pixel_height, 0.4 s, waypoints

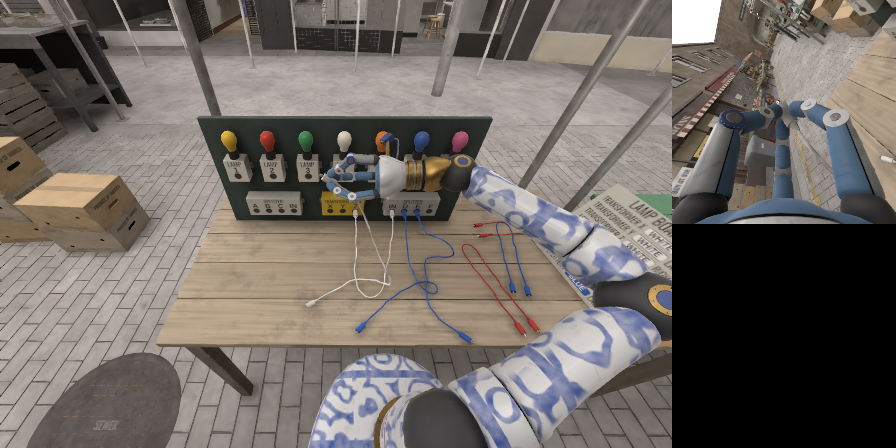R -5 327 454, -99 11 8, 11 99 -4, 11, tips 0 -11 145, 14 6 146, -14 6 146. Base. Head 0 46. Camera 776, 0 72 70, 100 0 0

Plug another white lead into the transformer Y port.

R317183360485542489489t500500500i493499497m506498497
